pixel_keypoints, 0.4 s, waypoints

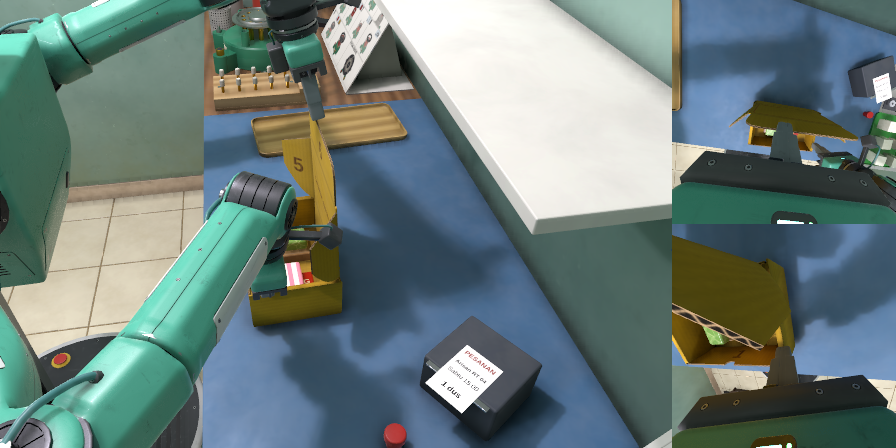R -104 97 835, -6 57 82, 21 81 -55, 0. L -30 -172 837, 21 76 61, 21 57 -79, 0. Base. Camera 706, 1 -76 -65

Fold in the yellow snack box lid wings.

R427533505430586506431607503 L460218503 B500500500
